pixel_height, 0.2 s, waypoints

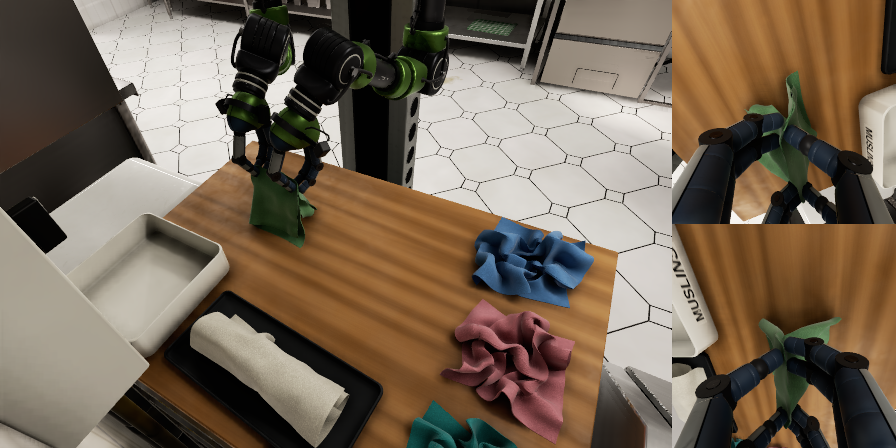R -192 488 628, -3 98 -20, 53 19 83, 0, tips 0 -8 142, 12 8 144, -12 9 144. L -114 488 572, -14 99 -9, -81 -17 -57, 0, tips 0 8 142, 12 -9 144, -12 -9 144. Base. Camera 600, -5 72 69, 100 7 0

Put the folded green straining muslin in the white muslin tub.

R240160135490504506500t500519489i500485494m500485493 L276176136491504506500t500481490i500515493m500516493 B500500500
